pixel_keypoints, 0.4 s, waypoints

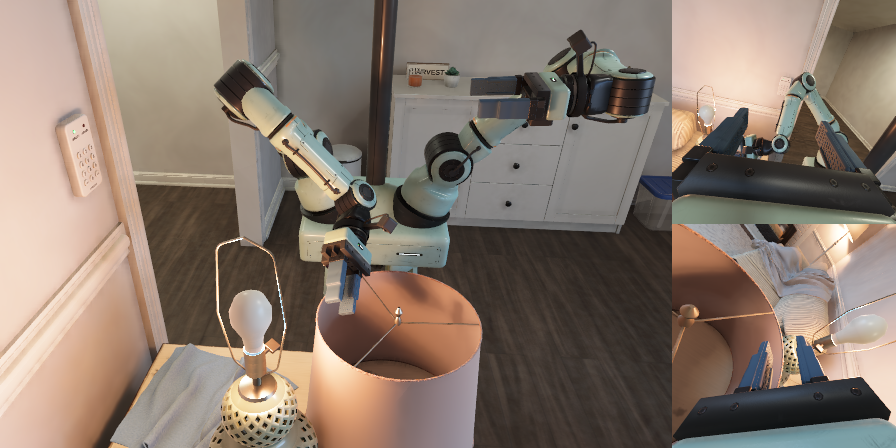R 8 132 849, -13 80 -59, -51 -56 -65, 35. L 237 -206 814, -99 -1 13, 11 -55 83, 94. Camera 1511, 1 -87 -50

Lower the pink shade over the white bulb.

R535510544555596535527590558 L720307500
